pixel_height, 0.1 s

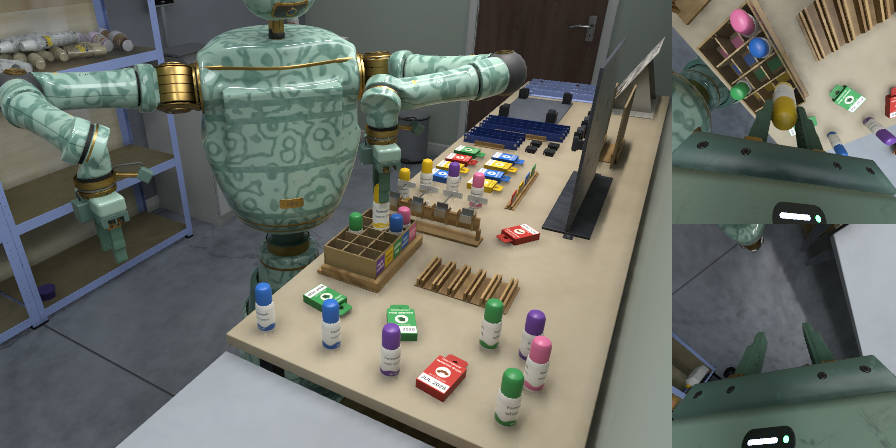R -425 510 854, 1 100 0, 68 0 -73, 51. L 89 492 1045, 1 100 1, 23 1 -97, 31. Base. Camera 697, -1 48 88, 100 2 0

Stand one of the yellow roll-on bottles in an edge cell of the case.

R113249187 L379207170500500501495 B500500500
